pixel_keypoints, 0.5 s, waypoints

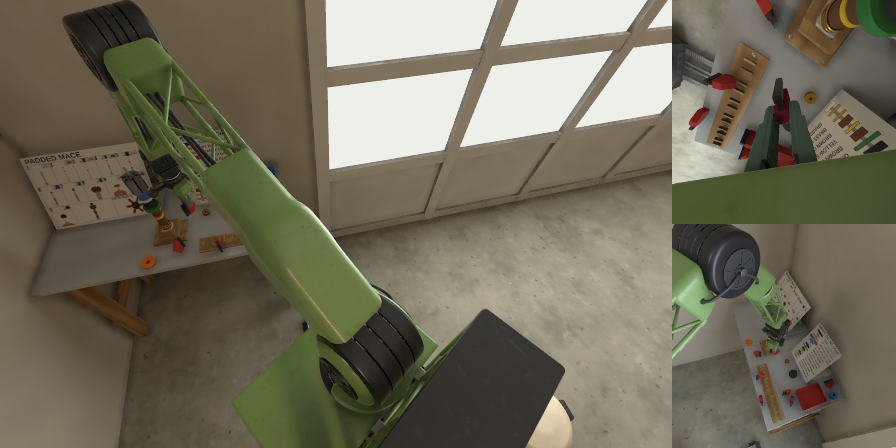R -560 -72 1180, 0 59 80, -86 -41 30, 15. Base. Camera 1066, 0 -60 -80

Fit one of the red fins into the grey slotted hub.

R312386380329430388329424391 B500500500
